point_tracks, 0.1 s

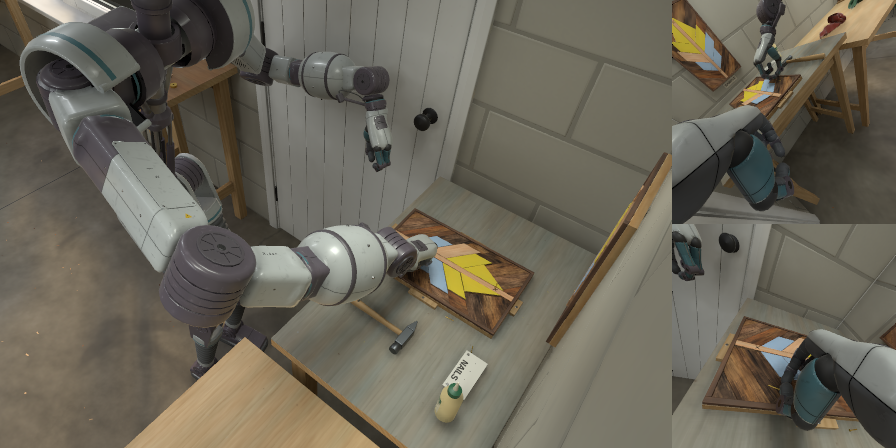R 191 114 1282, -5 55 84, 83 -44 34, 0, tips 24 48 133, 28 65 135, 9 55 85. L 119 -184 1534, -3 69 72, -36 -68 64, 4, tips 24 -41 133, 27 -75 136, 9 -55 93. Base. Camera 1897, 3 -69 -73
0: (417.4, 243.5, 1.181)
1: (405.6, 269.0, 1.278)
2: (411.7, 265.4, 1.285)
3: (0.024, 0.048, 0.133)
4: (0.028, 0.065, 0.135)
5: (0.009, 0.055, 0.085)
10: (377.1, 131.7, 1.447)
11: (372.0, 161.3, 1.541)
12: (375.2, 165.9, 1.526)
13: (0.024, -0.041, 0.133)
14: (0.027, -0.075, 0.136)
15: (0.009, -0.055, 0.093)
base: (0.000, 0.000, 0.000)

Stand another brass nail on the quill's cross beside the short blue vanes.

0: (414.1, 239.8, 1.187)
1: (405.1, 268.4, 1.279)
2: (411.2, 264.8, 1.286)
3: (0.024, 0.045, 0.133)
4: (0.027, 0.071, 0.135)
5: (0.009, 0.055, 0.090)
10: (377.1, 131.7, 1.447)
11: (372.1, 161.3, 1.541)
12: (375.2, 165.9, 1.526)
14: (0.027, -0.075, 0.135)
